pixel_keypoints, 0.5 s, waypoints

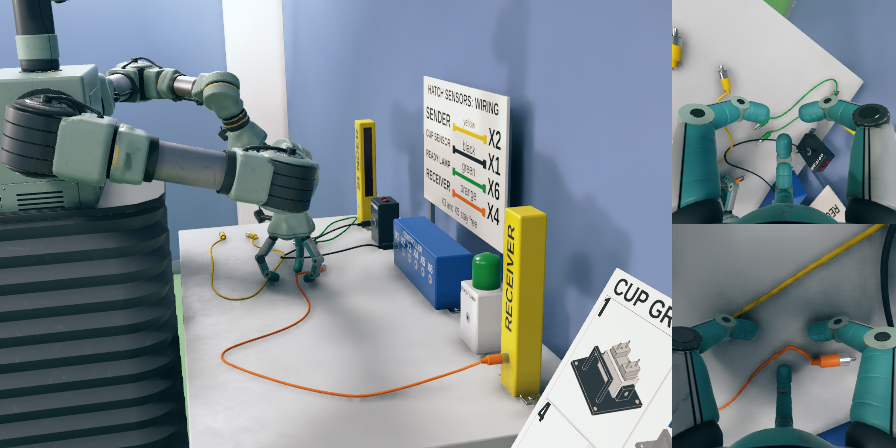R -85 107 1569, 3 96 27, 94 -12 31, 57, tips 0 -38 135, 30 17 135, -32 19 135. L -165 -108 1834, 37 78 50, 26 -60 75, 34, tips 0 25 133, 21 -12 133, -21 -12 133. Base. Camera 530, -3 -96 -27

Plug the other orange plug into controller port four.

R453446489439536490472529489t500504500i500500500m502499500 L408368500433423499427439501t500499500i500500500m500500500
